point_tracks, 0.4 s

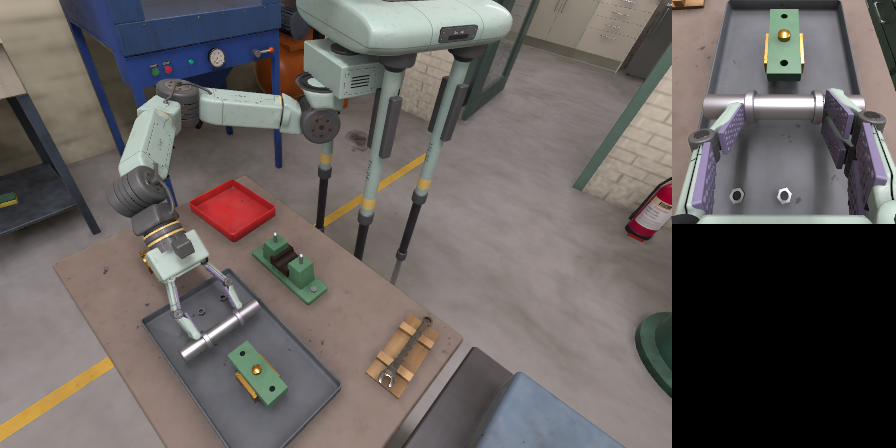R -213 159 613, 49 87 10, -70 45 -56, 71. Base. Camera 620, 8 -72 -69
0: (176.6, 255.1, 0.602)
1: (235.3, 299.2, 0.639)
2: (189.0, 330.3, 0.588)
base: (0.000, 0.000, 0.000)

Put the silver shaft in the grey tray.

0: (179.6, 263.2, 0.620)
1: (234.7, 307.2, 0.652)
2: (194.1, 334.9, 0.607)
